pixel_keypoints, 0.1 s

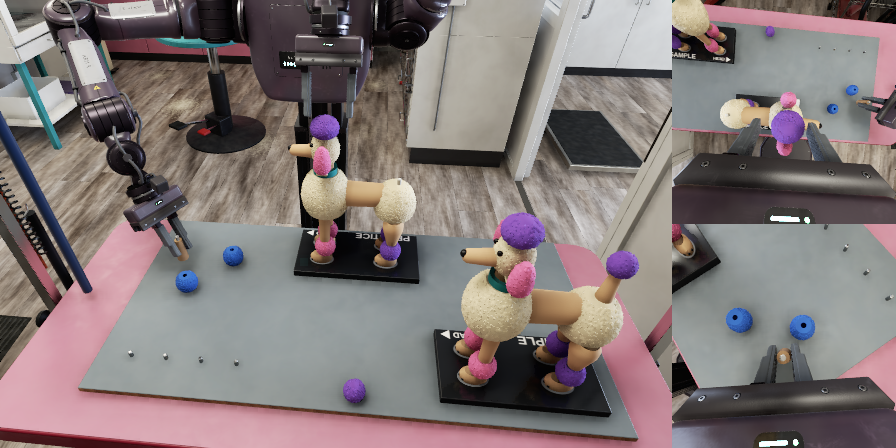R -327 49 921, 39 85 35, -58 52 -63, 19. L -13 -202 773, -3 93 36, -100 -6 8, 64. Base. Camera 703, 0 -77 -63

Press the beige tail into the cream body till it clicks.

R325426462361499462351509469 L514216450488331448534333448 B500500500
